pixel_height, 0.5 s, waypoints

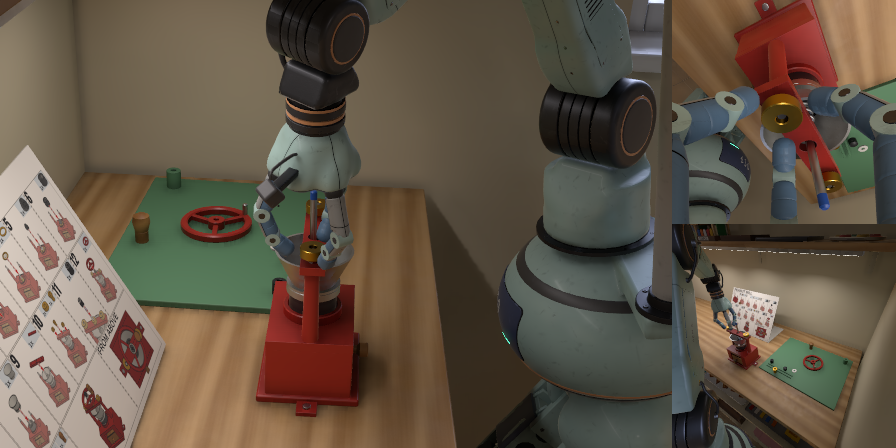R -5 488 953, 1 99 15, -54 -13 83, 39, tips 0 -28 146, 23 14 147, -24 14 147. Base. Camera 692, 2 44 90, 100 -4 0

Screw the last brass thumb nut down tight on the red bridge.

R311242204498375480499t500500500i500500500m501500500
